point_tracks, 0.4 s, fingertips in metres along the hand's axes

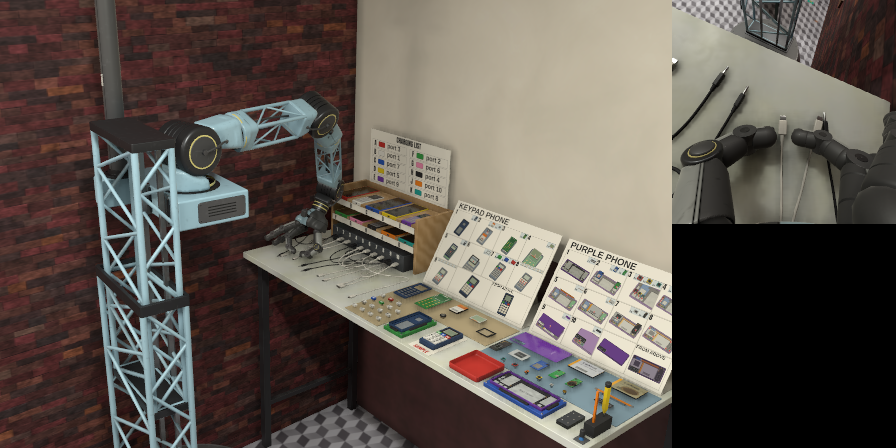R -141 110 2766, -43 89 -14, -82 -32 47, 17, tips 0 -21 158, 30 124 157, 0 19 160, -30 125 157. Camera 1063, 1 -94 -34
0: (310.5, 223.9, 2.783)
1: (300.1, 255.3, 2.757)
2: (292.0, 251.8, 2.775)
3 thumb: (0.000, -0.021, 0.158)
4 index: (0.030, 0.124, 0.157)
5 middle: (0.000, 0.019, 0.160)
6 ring: (-0.030, 0.125, 0.157)

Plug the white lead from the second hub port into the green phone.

0: (310.4, 226.5, 2.785)
1: (298.9, 257.4, 2.762)
2: (292.9, 254.8, 2.775)
3 thumb: (0.000, -0.016, 0.158)
5 middle: (0.000, 0.014, 0.160)
